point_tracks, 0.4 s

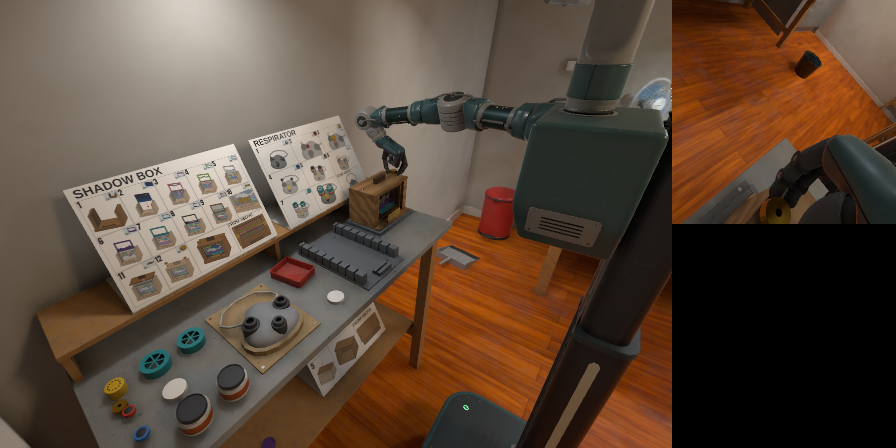R 220 -204 1228, 3 87 49, 93 16 -34, 25, tips 16 27 124, 24 67 126, 7 67 125, -10 42 58, -22 41 52. Base. Camera 1447, -4 -87 -50
0: (394.2, 138.6, 1.169)
1: (386.6, 169.3, 1.236)
2: (398.2, 170.5, 1.221)
3: (0.016, 0.027, 0.124)
4: (0.024, 0.067, 0.126)
5: (0.007, 0.067, 0.125)
6: (-0.010, 0.042, 0.058)
7: (-0.022, 0.041, 0.052)
base: (0.000, 0.000, 0.000)

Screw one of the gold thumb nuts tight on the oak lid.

0: (394.4, 138.2, 1.169)
1: (386.7, 169.4, 1.231)
2: (398.1, 169.5, 1.226)
3: (0.016, 0.028, 0.124)
6: (-0.010, 0.043, 0.058)
